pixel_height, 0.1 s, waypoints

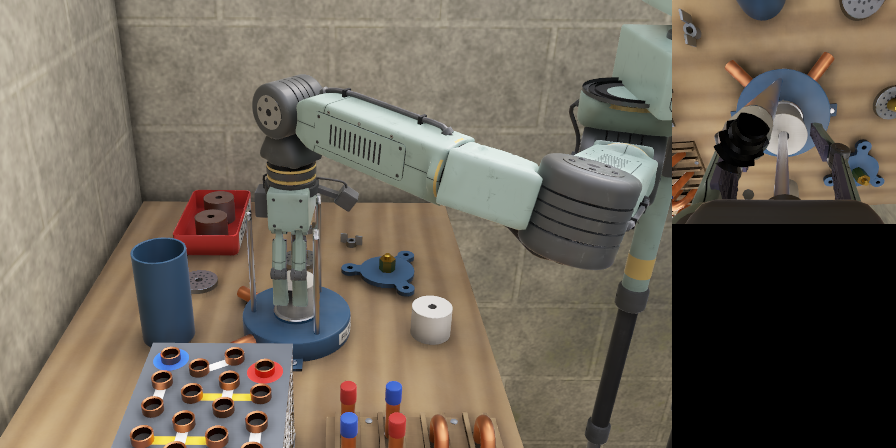R -55 492 807, 0 100 0, 9 0 100, 69. Base. Camera 568, 0 45 89, 100 0 0

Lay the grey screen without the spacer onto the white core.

R294274082501501500500 B500500500
